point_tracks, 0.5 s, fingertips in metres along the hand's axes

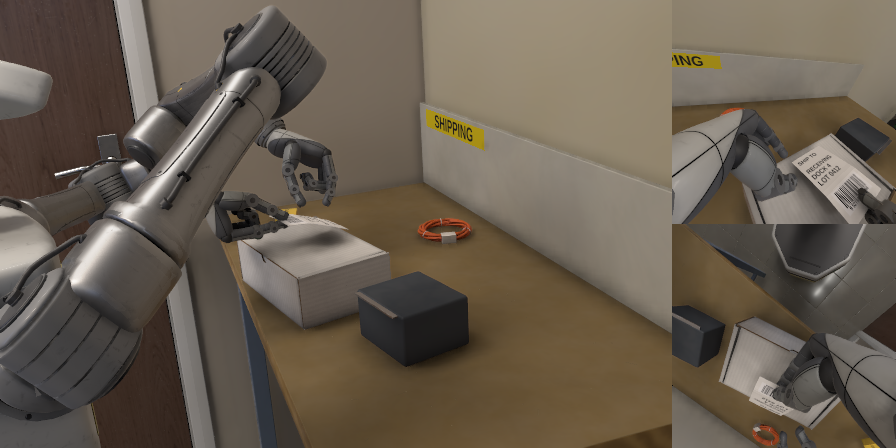R -93 -6 1186, 95 7 31, -14 97 20, 0, tips 17 44 134, 18 55 135, 7 48 68, -11 46 61. L -39 -45 1282, 12 91 -39, -98 4 -19, 15, tips 15 -29 134, 16 -73 136, 7 -47 80, -11 -44 71. Base. Camera 506, -9 -94 -32
0: (203.9, 214.2, 1.148)
1: (278.6, 213.5, 1.184)
2: (277.2, 225.4, 1.188)
3 thumb: (0.017, 0.044, 0.134)
4 index: (0.018, 0.055, 0.135)
5 middle: (0.007, 0.048, 0.068)
6 ring: (-0.011, 0.046, 0.061)
10: (305.8, 138.2, 1.329)
11: (302.9, 197.8, 1.279)
12: (322.3, 197.1, 1.286)
13 thumb: (0.015, -0.029, 0.134)
14 index: (0.016, -0.073, 0.136)
15 middle: (0.007, -0.047, 0.080)
16 ring: (-0.011, -0.044, 0.071)
base: (0.000, 0.000, 0.000)

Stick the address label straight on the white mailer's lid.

0: (207.3, 219.0, 1.153)
1: (279.8, 231.9, 1.193)
2: (276.2, 243.4, 1.195)
3 thumb: (0.018, 0.055, 0.131)
4 index: (0.020, 0.045, 0.132)
6 ring: (-0.011, 0.045, 0.061)
10: (303.5, 153.1, 1.272)
11: (300.6, 216.8, 1.225)
12: (321.0, 215.1, 1.228)
16 ring: (-0.011, -0.043, 0.071)
